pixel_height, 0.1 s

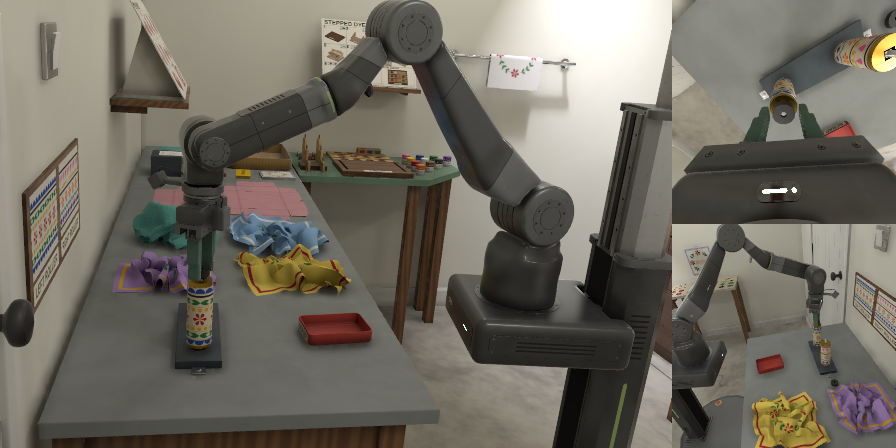R -199 425 1108, 0 100 0, 24 0 97, 42. Base. Camera 592, 2 28 96, 100 -8 0

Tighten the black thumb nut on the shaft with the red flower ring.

R200267167500466500482 B500500500
